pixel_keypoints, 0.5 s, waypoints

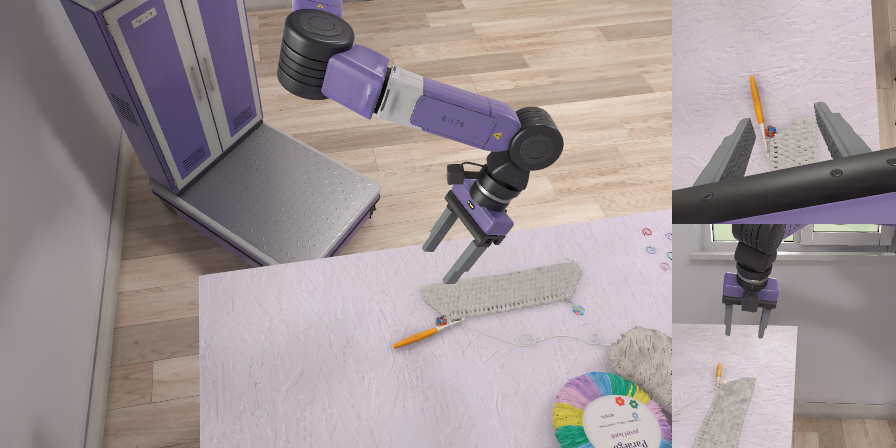R 185 65 855, -38 73 57, -35 -69 64, 65. Camera 881, 0 -56 -83

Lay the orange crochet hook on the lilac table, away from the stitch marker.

R640565523611664508587608509
